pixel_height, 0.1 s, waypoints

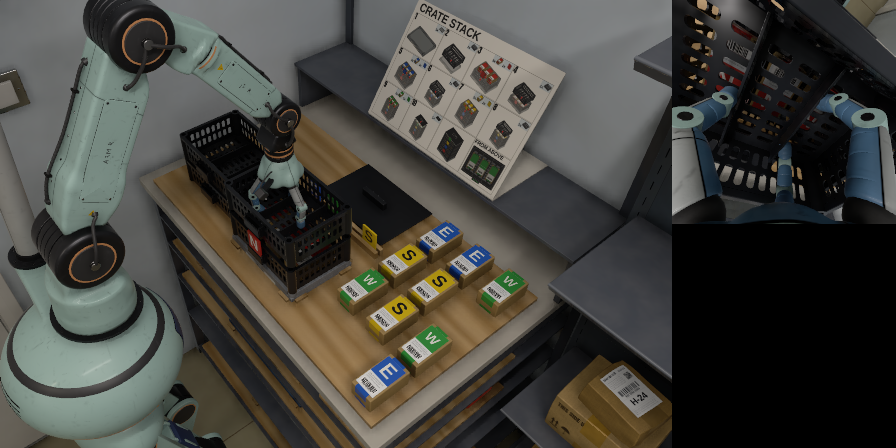R -118 946 979, 0 100 0, -62 0 78, 88, tips 0 -62 146, 40 24 146, -40 25 147. Base. Camera 1091, 0 71 70, 100 0 0

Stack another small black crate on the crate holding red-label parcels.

R283207140500500500485t500518499i498489499m504487499 B500500500
